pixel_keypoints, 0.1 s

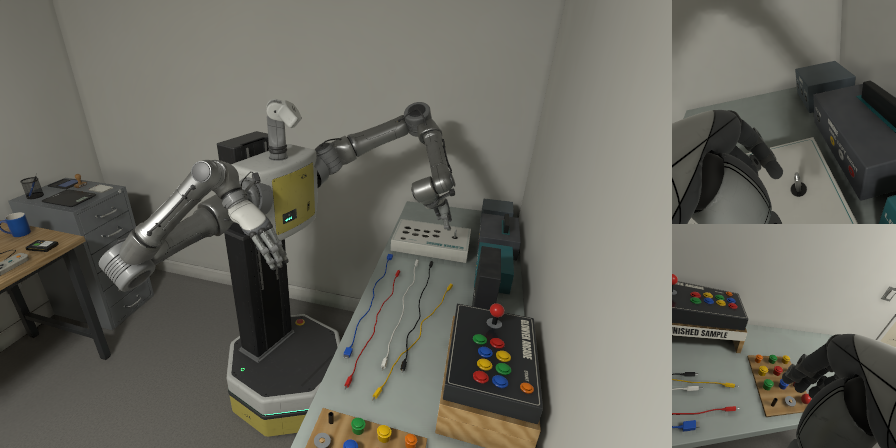R -169 72 1093, 26 84 48, 55 28 -79, 104, tips 9 -10 133, 25 112 135, 7 113 135, -11 113 131. L 437 0 1615, 44 84 31, -25 45 -86, 36, tips 13 -15 127, 16 -88 129, 6 -47 80, -11 -44 71. Base. Camera 904, -1 -88 -47

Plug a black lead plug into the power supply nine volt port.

R418482500425529500445552500t500500500 L612462512622509510622497516t498507504i500496503m500500500r500500500 B500500500
